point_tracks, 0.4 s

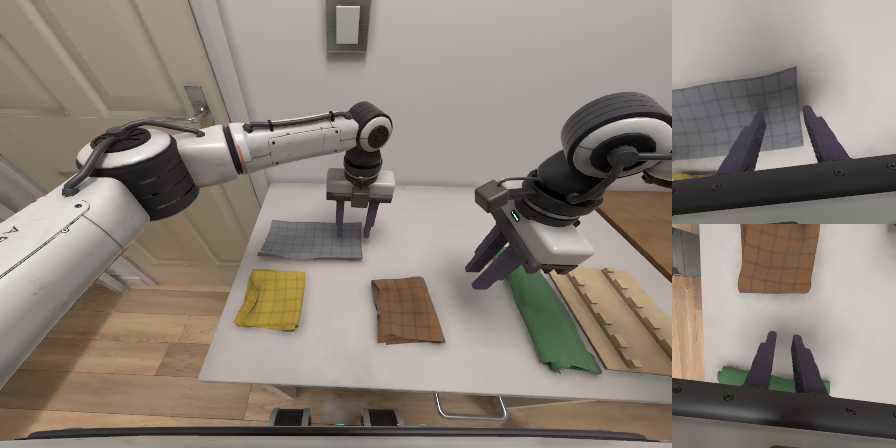R 254 91 400, 0 67 75, 3 -75 67, 22. L 42 17 550, -3 66 75, 100 5 0, 54. Base. Head 0 48. Camera 1260, 0 -67 -74
0: (518.5, 231.2, 0.311)
1: (482.1, 285.1, 0.386)
2: (472.8, 263.8, 0.414)
10: (357.4, 192.8, 0.460)
11: (367.4, 230.8, 0.550)
12: (337.1, 229.3, 0.550)
base: (0.000, 0.000, 0.000)
head: (0.002, 0.839)

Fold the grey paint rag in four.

10: (355.8, 196.6, 0.471)
11: (366.4, 233.7, 0.559)
12: (336.6, 232.3, 0.560)
